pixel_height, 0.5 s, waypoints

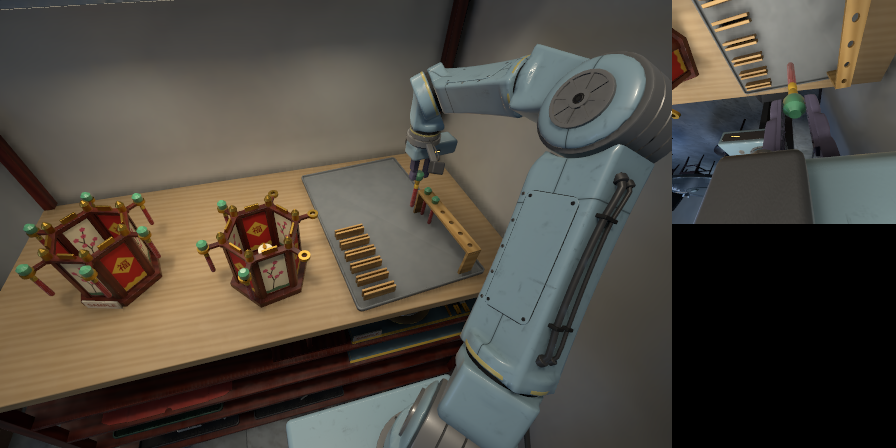R 184 458 603, 0 100 1, 94 0 33, 21. Base. Camera 748, 0 72 69, 100 0 0

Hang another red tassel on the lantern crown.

R342192315500500500479
